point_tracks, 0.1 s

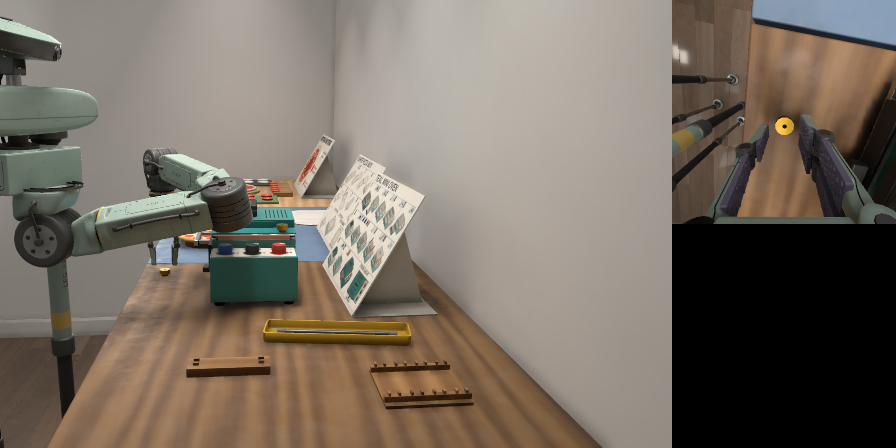R -442 85 1663, -2 98 20, 95 -4 30, 38. Base. Camera 473, 2 -98 -20
0: (161.7, 210.3, 1.638)
1: (151.3, 256.7, 1.654)
2: (174.7, 255.5, 1.671)
base: (0.000, 0.000, 0.000)

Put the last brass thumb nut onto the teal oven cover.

0: (161.7, 218.9, 1.641)
1: (151.5, 265.2, 1.657)
2: (174.8, 263.8, 1.675)
